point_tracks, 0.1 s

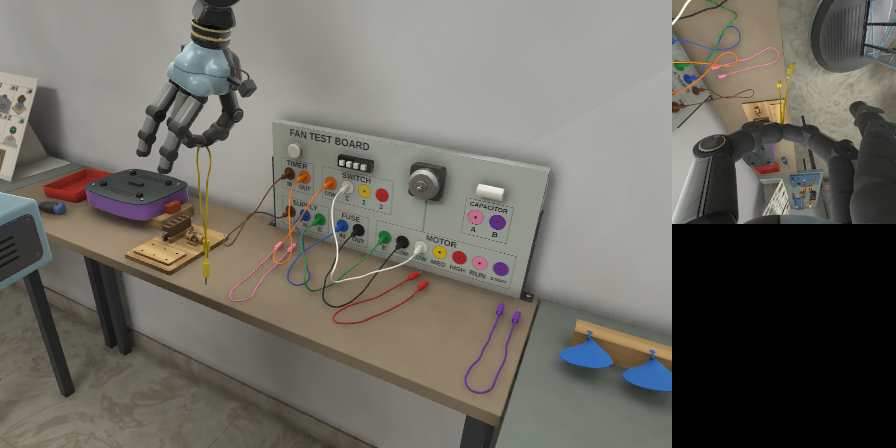R -236 -144 849, -22 80 56, -63 32 -71, 0, tips 0 -12 159, 30 94 176, 0 5 162, -30 94 176. Camera 601, 2 -89 -45
0: (206.7, 76.1, 0.782)
1: (206.2, 140.7, 0.856)
2: (196.9, 143.0, 0.842)
3: (0.000, -0.012, 0.159)
4: (0.030, 0.094, 0.176)
5: (0.000, 0.005, 0.162)
6: (-0.030, 0.094, 0.176)

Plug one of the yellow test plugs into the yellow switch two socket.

0: (206.8, 76.1, 0.782)
1: (206.4, 140.8, 0.856)
2: (197.0, 143.0, 0.842)
3: (0.000, -0.001, 0.152)
4: (0.030, 0.094, 0.177)
5: (0.000, -0.013, 0.149)
